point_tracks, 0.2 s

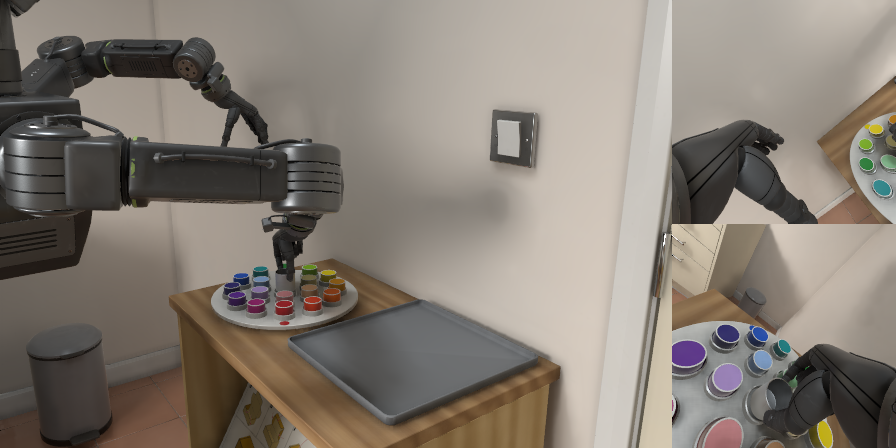R -104 98 1215, 1 96 27, -43 -24 87, 22, tips 12 15 105, 12 62 105, 5 38 52, -9 35 47, -18 35 43. L -199 -177 1300, 1 96 27, -82 16 -55, 81, tips 13 10 103, 18 -89 104, 3 -90 105, -11 -90 102, -24 -88 86. Base. Camera 481, -1 -96 -27
0: (282.2, 213.9, 1.183)
1: (287.8, 274.1, 1.197)
2: (280.4, 267.7, 1.234)
3: (0.012, 0.015, 0.105)
4: (0.012, 0.062, 0.105)
5: (0.005, 0.038, 0.052)
6: (-0.009, 0.035, 0.047)
7: (-0.018, 0.035, 0.043)
10: (241.0, 85.5, 1.268)
11: (222.6, 143.9, 1.272)
12: (264.1, 139.9, 1.328)
13: (0.013, 0.010, 0.103)
14: (0.018, -0.089, 0.104)
15: (0.003, -0.090, 0.105)
16: (-0.011, -0.090, 0.102)
17: (-0.024, -0.088, 0.086)
base: (0.000, 0.000, 0.000)

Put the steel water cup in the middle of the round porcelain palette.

0: (281.7, 218.6, 1.186)
1: (286.0, 277.4, 1.207)
2: (281.3, 273.2, 1.230)
3: (0.013, 0.028, 0.103)
4: (0.014, 0.050, 0.103)
5: (0.005, 0.038, 0.053)
6: (-0.008, 0.035, 0.047)
